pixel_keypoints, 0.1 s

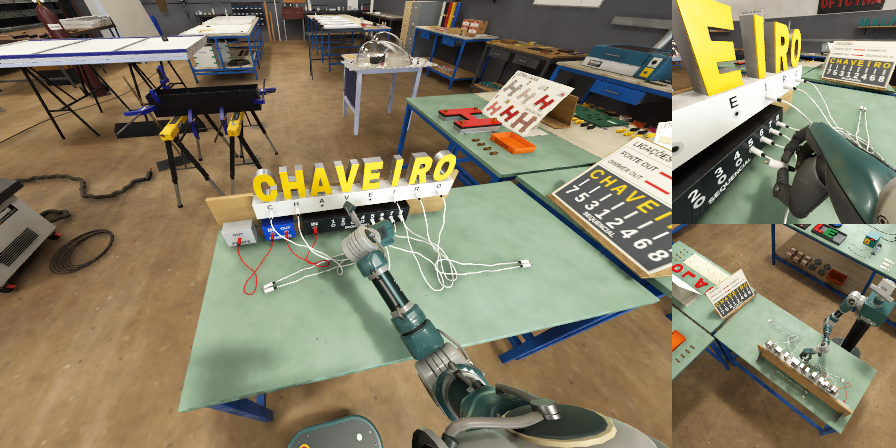R 127 24 765, -11 13 98, 92 -36 15, 1, tips 17 35 106, 19 56 109, 7 45 63, -10 43 56, -22 42 51. Base. Head -11 46. Camera 665, 0 -70 -72

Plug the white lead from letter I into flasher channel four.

R539503548531510544534509540t501508496i501492495m500500501r500500500l500500500 B500500500 E500500
